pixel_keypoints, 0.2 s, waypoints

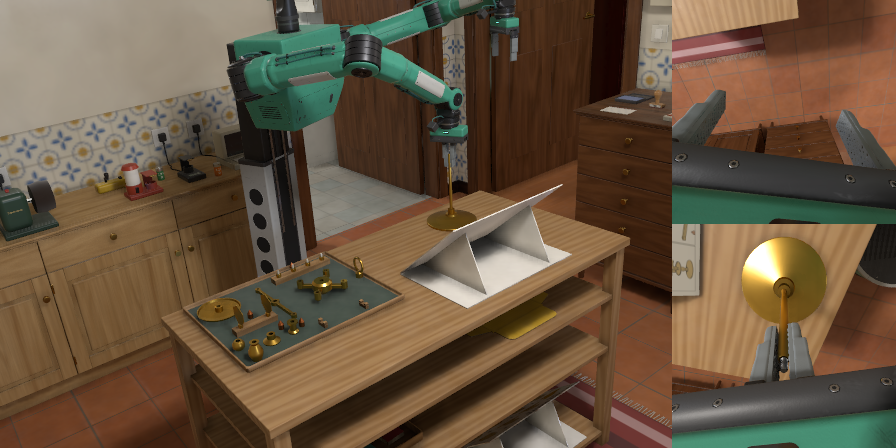R 363 -196 2106, 10 91 40, -86 -12 49, 11. L 562 -566 2206, 10 91 40, -28 -36 89, 110. Base. Camera 902, -10 -91 -40

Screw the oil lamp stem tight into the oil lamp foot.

R611353500618408499605407501 L666191500656243500676250500 B499500500
